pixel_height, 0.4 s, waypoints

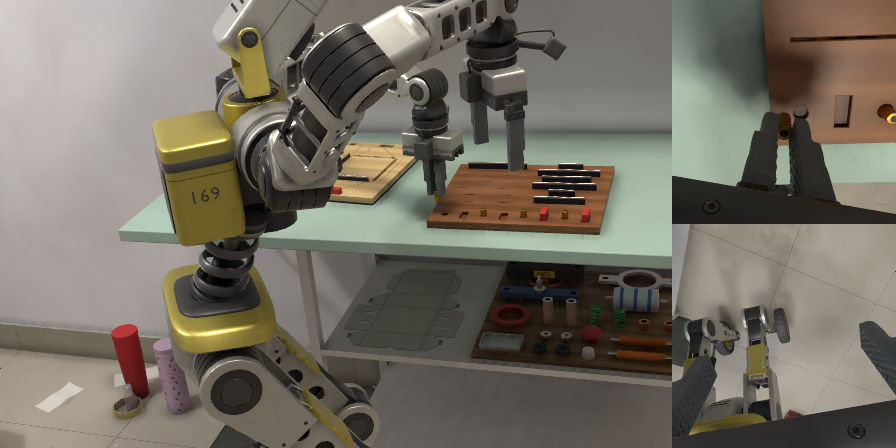R 169 485 1272, 0 100 0, 26 0 -97, 110. L 110 744 1765, 0 100 0, 82 0 -57, 11. Base. Camera 811, -5 41 91, 99 12 0

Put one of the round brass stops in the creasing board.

R497147327 L374171075500500500489 B500500500
